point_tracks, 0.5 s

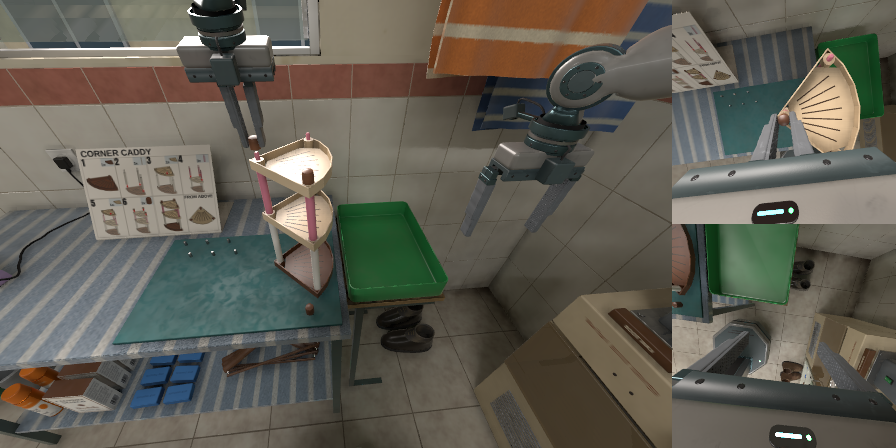R 330 5 484, 0 77 64, 100 -6 7, 128. L -167 -171 487, -2 59 81, 100 -5 6, 21. Base. Camera 582, 0 -76 -64
0: (530.6, 171.4, 0.407)
1: (464.0, 227.6, 0.479)
2: (533.9, 223.4, 0.490)
10: (233.5, 73.5, 0.390)
11: (262.7, 137.9, 0.488)
12: (242.2, 138.5, 0.486)
base: (0.000, 0.000, 0.000)

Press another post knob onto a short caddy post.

0: (530.2, 171.4, 0.407)
1: (463.8, 227.6, 0.480)
2: (533.8, 223.2, 0.490)
10: (237.8, 95.0, 0.409)
11: (260.2, 152.9, 0.507)
12: (250.5, 153.3, 0.506)
